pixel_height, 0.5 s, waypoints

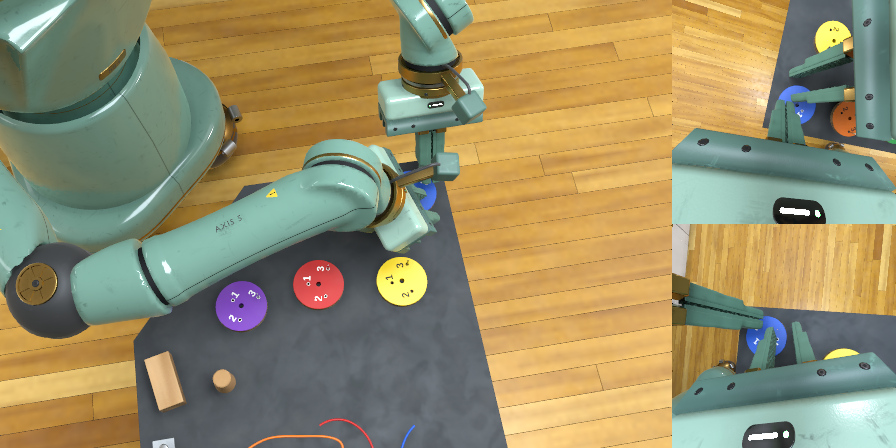R 110 826 341, 49 84 24, 44 0 -90, 23. L 120 813 384, 8 87 -49, -98 -1 -18, 1. Camera 849, 1 93 36, 100 -1 0

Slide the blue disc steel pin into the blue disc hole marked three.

R421208020500500501501 L427170033500500500499
